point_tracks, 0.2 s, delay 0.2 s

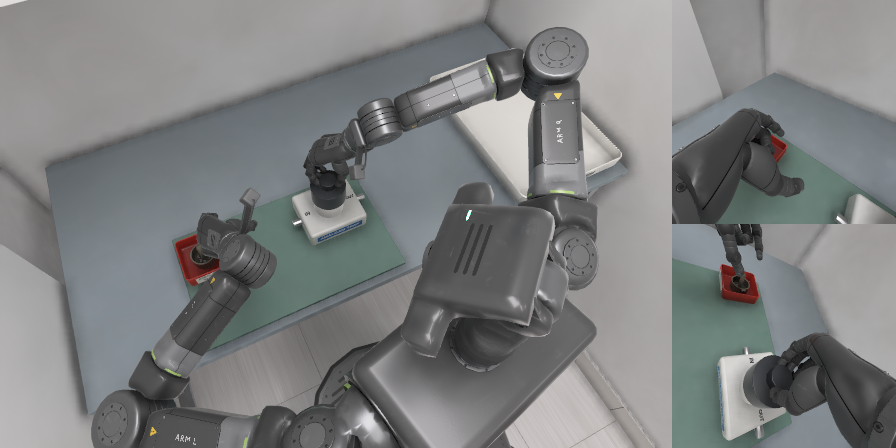R -17 -98 975, 4 49 87, -97 -21 16, 30, tips 15 25 124, 22 71 125, 4 70 125, -12 66 122, -28 68 109. L -215 -7 904, 14 -18 97, 98 18 -11, 47, tips 15 -4 125, 15 -89 126, 6 -44 74, -10 -40 66, -22 -39 60. Base. Camera 1825, 0 -48 -88
0: (324.2, 144.5, 0.871)
1: (338.1, 181.4, 0.971)
2: (316.5, 177.1, 0.979)
3: (0.015, 0.025, 0.124)
4: (0.022, 0.071, 0.125)
5: (0.004, 0.070, 0.125)
6: (-0.012, 0.066, 0.122)
7: (-0.028, 0.068, 0.109)
10: (207.2, 231.1, 0.787)
11: (247.2, 222.5, 0.900)
12: (216.4, 216.7, 0.907)
13: (0.015, -0.004, 0.125)
14: (0.015, -0.089, 0.126)
15: (0.006, -0.044, 0.074)
16: (-0.010, -0.040, 0.066)
17: (-0.022, -0.039, 0.060)
base: (0.000, 0.000, 0.000)

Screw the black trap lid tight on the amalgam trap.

0: (326.7, 145.9, 0.873)
1: (335.1, 181.8, 0.976)
2: (320.0, 178.5, 0.980)
3: (0.020, 0.063, 0.108)
4: (0.020, 0.046, 0.116)
5: (0.005, 0.056, 0.120)
6: (-0.012, 0.065, 0.122)
7: (-0.027, 0.068, 0.109)
10: (207.3, 231.1, 0.786)
11: (247.3, 222.5, 0.900)
12: (216.4, 216.7, 0.907)
17: (-0.021, -0.039, 0.059)
